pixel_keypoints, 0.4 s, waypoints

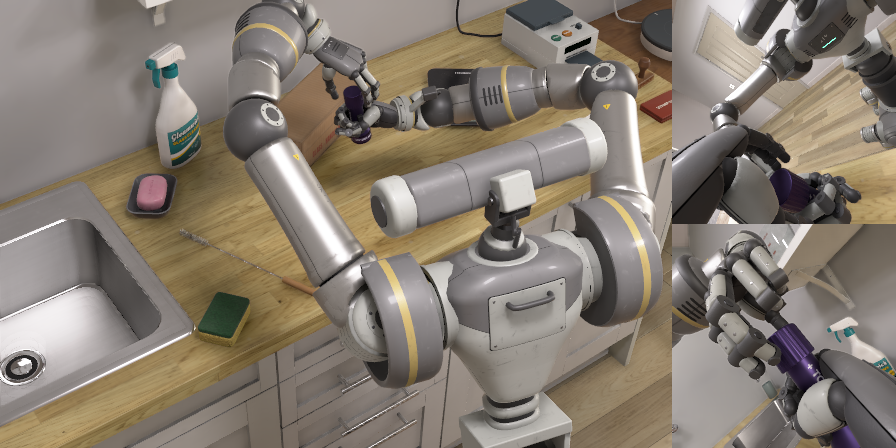R 9 -163 1782, -60 63 -49, -79 -56 26, 0, tips -2 49 92, 15 33 77, 5 33 62, -7 22 58, -14 24 65. L 28 -224 1772, 21 65 73, -89 -19 42, 55, tips 12 -5 104, 20 -73 105, 5 -73 105, -8 -34 55, -18 -33 50. Camera 1335, -1 -74 -67

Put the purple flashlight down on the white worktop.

R543303499508365500500356500t508527478i499499499m500495496r499500494l502498494 L503227501498304498533313500t501501500i500499500m500500500r500500500l500500501
